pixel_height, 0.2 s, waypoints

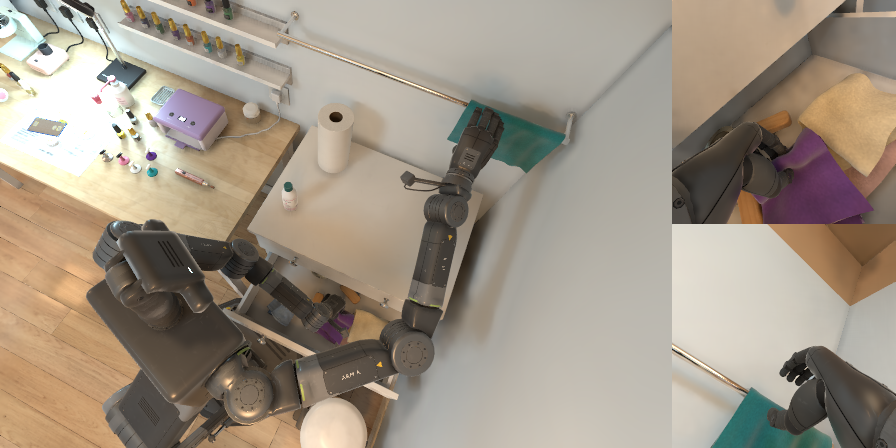R 348 637 541, 40 34 85, 15 -94 31, 48, tips 15 15 124, 21 79 125, 4 78 125, -12 79 121, -28 81 109. L 66 1354 235, 2 99 -17, -57 -13 -81, 6, tips 14 -38 123, 21 -59 126, 4 -59 126, -13 -54 122, -27 -55 109. Base. Camera 1397, 4 91 41, 100 -5 0

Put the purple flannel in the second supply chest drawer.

R472125759500500500501t500500500i500500500m500501500r500500500l500500500 L335313041500501498494t503485495i499510496m500505498r500501500l500500500 B500500500
